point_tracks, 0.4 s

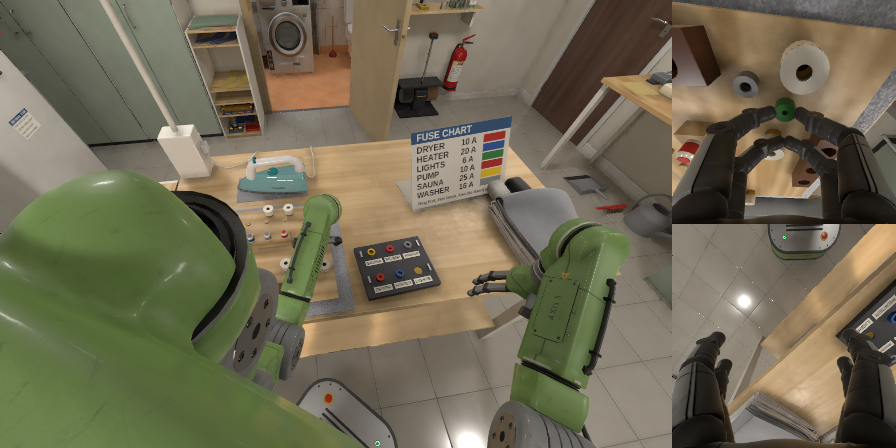R 399 189 619, 0 61 80, -80 -48 37, 126, tips 18 -74 147, 18 74 147, -18 74 147, -18 -74 147. L -103 127 813, -29 63 72, 21 78 -59, 18, tips 18 18 146, 18 -16 146, -18 -6 142, -18 7 142. Base. Head 37 53. Camera 766, 0 -60 -80
0: (535.8, 281.7, 0.524)
1: (538.4, 322.8, 0.592)
2: (474.0, 285.9, 0.646)
3: (0.018, -0.074, 0.147)
4: (0.018, 0.074, 0.147)
5: (-0.018, 0.074, 0.147)
6: (-0.018, -0.074, 0.147)
10: (310.0, 241.5, 0.727)
11: (302.4, 269.4, 0.802)
12: (300.7, 258.7, 0.825)
13: (0.018, 0.018, 0.146)
14: (0.018, -0.016, 0.146)
15: (-0.018, -0.006, 0.142)
16: (-0.018, 0.007, 0.142)
base: (0.000, 0.000, 0.000)
head: (0.648, 0.920)

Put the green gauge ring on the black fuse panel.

0: (536.0, 281.9, 0.523)
1: (538.5, 323.1, 0.592)
2: (474.1, 286.1, 0.645)
10: (324.7, 232.3, 0.683)
11: (314.0, 259.1, 0.766)
12: (313.8, 252.2, 0.780)
13: (0.018, 0.006, 0.142)
14: (0.018, 0.000, 0.139)
15: (-0.018, -0.001, 0.140)
16: (-0.018, 0.001, 0.140)
head: (0.647, 0.920)
